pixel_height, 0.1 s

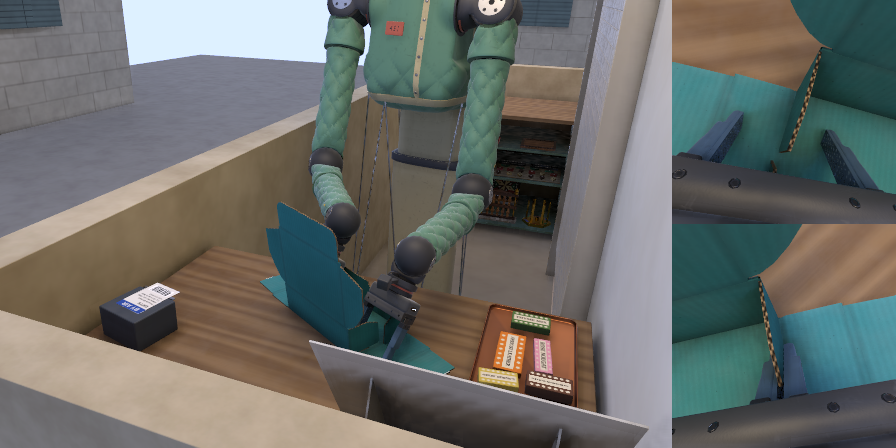R -62 690 1177, -43 85 -32, -60 0 80, 3. L 91 691 984, -43 83 -35, -64 0 77, 90. Base. Camera 709, 1 39 92, 100 -2 0

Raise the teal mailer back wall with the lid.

R305298010501500500497 L371341018498499502500 B500500500
